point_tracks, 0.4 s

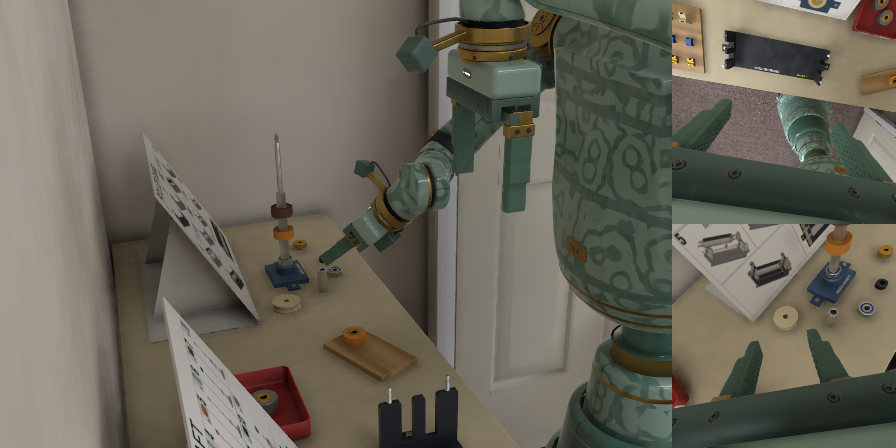R 1 46 1332, -65 50 57, 45 -35 82, 51. L 150 -45 770, 4 93 38, -24 -36 90, 110. Base. Camera 671, -4 -93 -37
0: (383.8, 214.2, 1.263)
1: (326.2, 257.5, 1.303)
2: (344.9, 242.0, 1.361)
10: (490.8, 56.0, 0.725)
11: (460.8, 159.1, 0.829)
12: (515.1, 199.5, 0.712)
base: (0.000, 0.000, 0.000)

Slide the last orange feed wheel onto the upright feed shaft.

0: (410.4, 248.7, 1.199)
1: (348.1, 296.2, 1.229)
2: (365.1, 276.1, 1.295)
10: (490.7, 56.1, 0.725)
11: (460.7, 159.1, 0.829)
12: (514.9, 199.6, 0.712)
